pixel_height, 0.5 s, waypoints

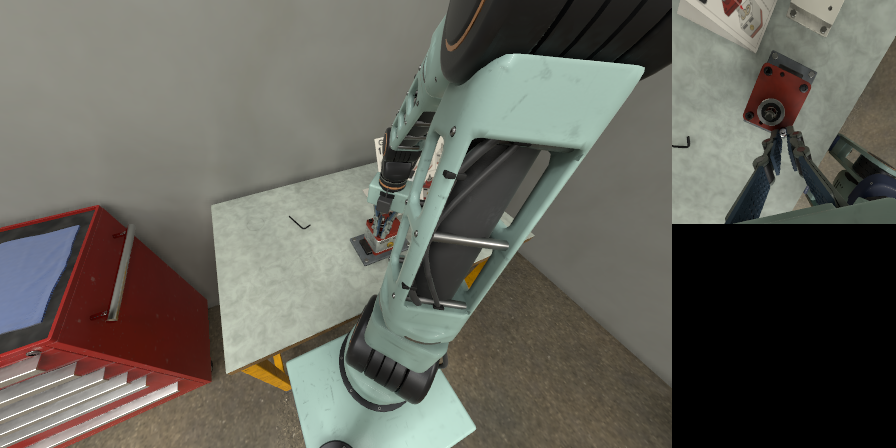R 134 524 417, 0 100 0, 89 0 -45, 10. Base. Camera 662, 0 76 65, 100 0 0

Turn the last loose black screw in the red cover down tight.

R380230138500462500515 B500500500
